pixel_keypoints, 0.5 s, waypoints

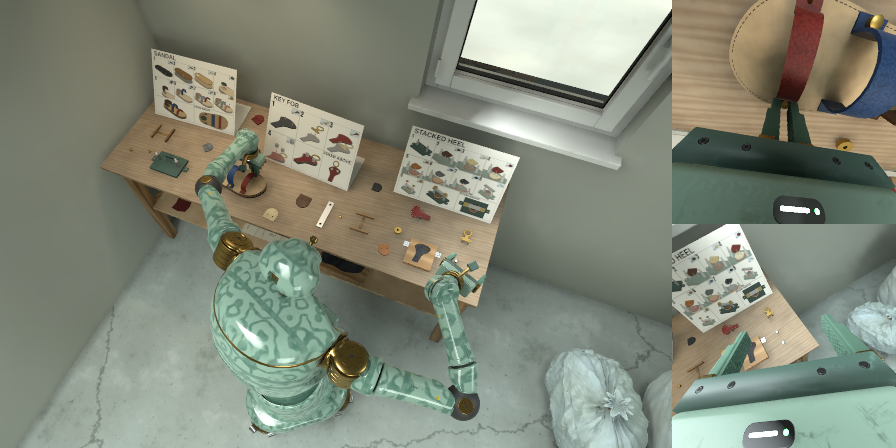R 409 135 1360, 57 -24 78, 72 60 -34, 99. L -349 -227 1893, 0 49 87, -89 -40 23, 11. Base. Camera 1589, -1 -48 -88

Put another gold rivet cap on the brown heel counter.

R616583500 L414393498415417499423422497 B500500500
